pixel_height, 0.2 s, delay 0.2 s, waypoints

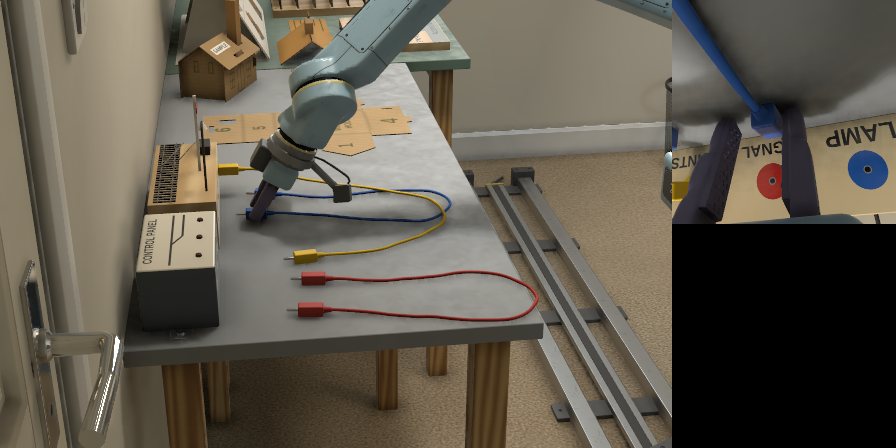R -125 635 1438, -50 87 -2, 4 0 -100, 30. Camera 651, -1 42 91, 100 2 0

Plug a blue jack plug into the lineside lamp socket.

R257209016500500500470
